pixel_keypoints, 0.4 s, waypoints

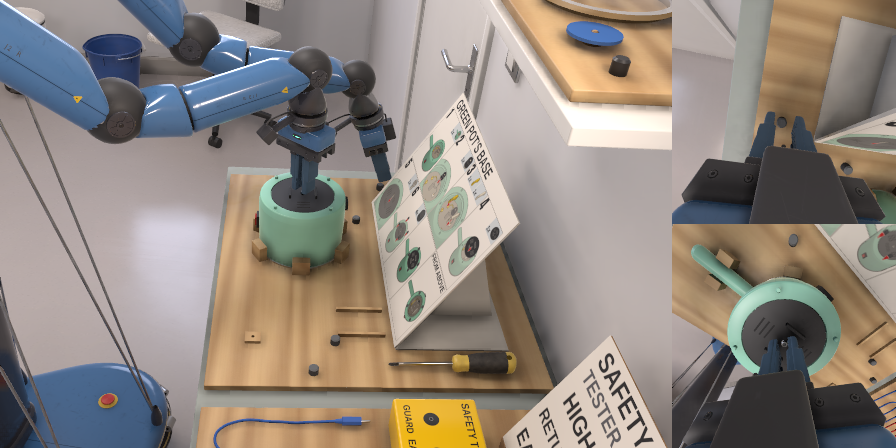R -59 -74 1317, -7 80 59, 80 40 -45, 12. L 101 -113 1543, 27 76 59, 5 60 -80, 25. Base. Camera 870, 7 -80 -59

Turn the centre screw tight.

R470353500458440492476438509 L532349500 B500500500
